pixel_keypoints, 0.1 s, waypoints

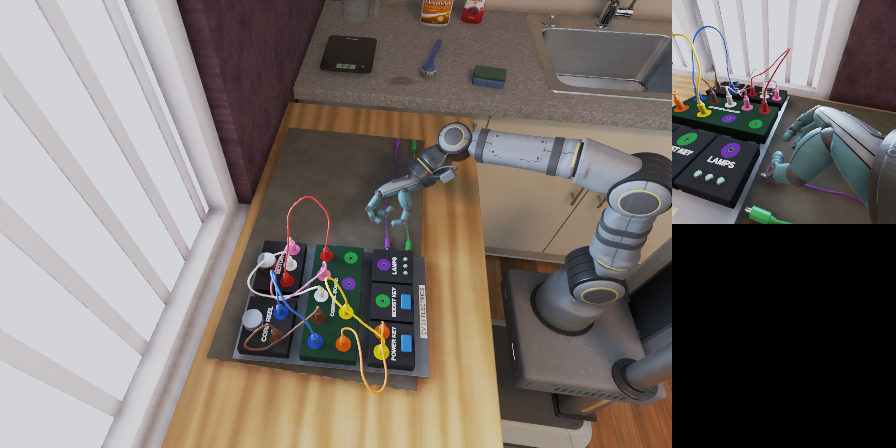R 103 4 818, -15 97 20, -98 -18 13, 10, tips 15 23 90, 14 55 92, 5 37 62. Base. Camera 1623, -1 -61 -79

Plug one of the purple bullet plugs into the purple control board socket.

R554428546555511550544510547t500500500i501500500m500500500 B500500500
